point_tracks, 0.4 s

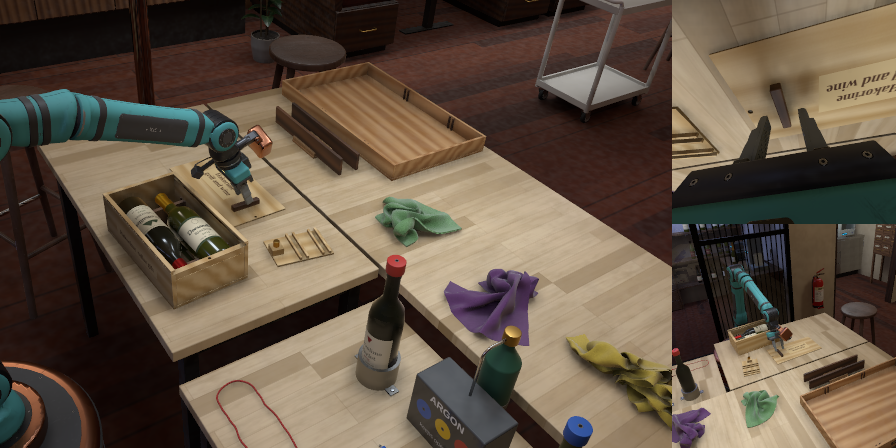R -243 -77 1770, 19 64 74, -60 -52 61, 40. Base. Camera 1063, 9 -80 -60
0: (228.6, 160.9, 1.681)
1: (248.4, 199.2, 1.752)
2: (236.7, 187.9, 1.788)
base: (0.000, 0.000, 0.000)

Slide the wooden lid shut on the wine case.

0: (230.3, 169.4, 1.698)
1: (249.8, 207.0, 1.769)
2: (238.2, 195.6, 1.805)
